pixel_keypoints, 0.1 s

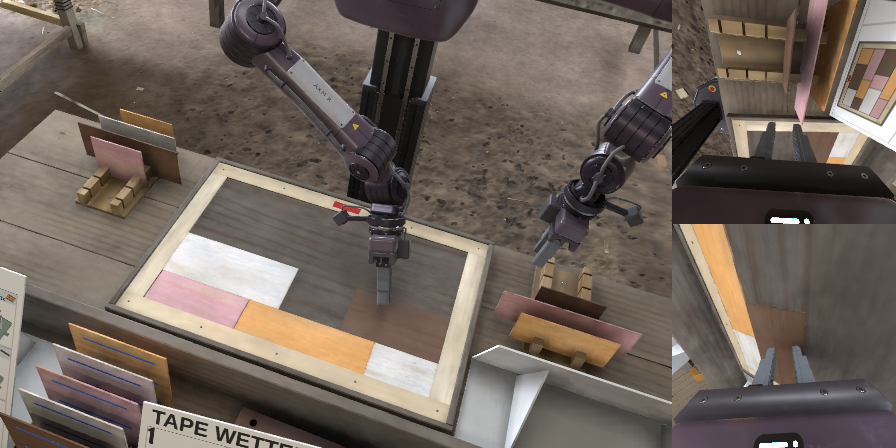R 90 136 1194, -2 99 15, 21 -14 97, 24. L 365 53 1140, -28 67 68, -32 61 -73, 24. Base. Camera 979, 9 -68 -73

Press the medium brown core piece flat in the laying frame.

R552517497548617495551608500 L738474500701556500704531500 B500500500
